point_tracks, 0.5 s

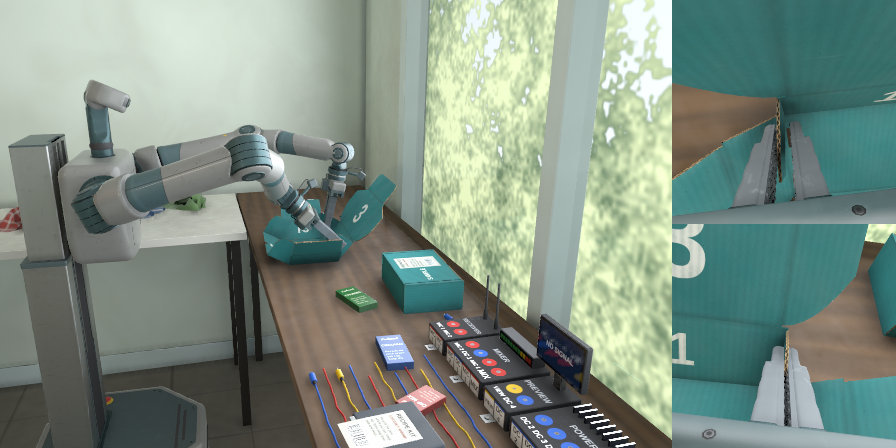R 16 61 1803, 73 63 27, 13 26 -96, 2. L -34 1 2018, -21 94 27, 20 31 -93, 14. Base. Camera 655, -1 -95 -30
0: (311.6, 218.4, 1.770)
1: (339.5, 241.4, 1.813)
2: (340.5, 243.5, 1.792)
10: (332.3, 190.6, 1.986)
11: (326.1, 224.8, 2.002)
12: (324.3, 221.8, 2.034)
base: (0.000, 0.000, 0.000)

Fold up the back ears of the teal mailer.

0: (310.0, 221.2, 1.772)
1: (339.0, 243.0, 1.814)
2: (339.9, 244.9, 1.794)
10: (333.6, 191.2, 1.987)
11: (324.6, 224.3, 2.007)
12: (323.5, 222.6, 2.025)
